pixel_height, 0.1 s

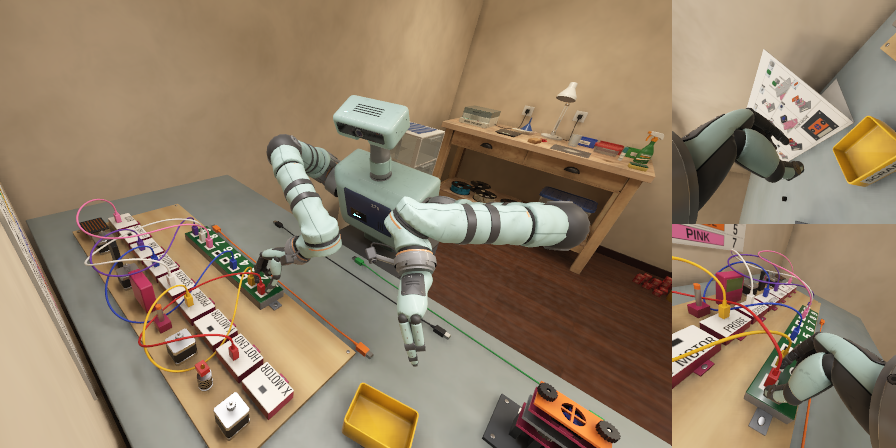R -114 507 542, -27 93 -26, -73 -1 69, 17, tips 13 18 105, 13 60 106, 6 36 62. L 165 384 297, 26 90 -35, 28 27 92, 18, tips 13 -18 104, 13 -60 105, 6 -37 62. Base. Camera 565, 6 51 86, 99 -12 0

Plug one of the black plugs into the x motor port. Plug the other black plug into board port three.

R265279066t500500500i500499500m500500501 L413349181500500500499t500501500i500500500m500500500 B500500500
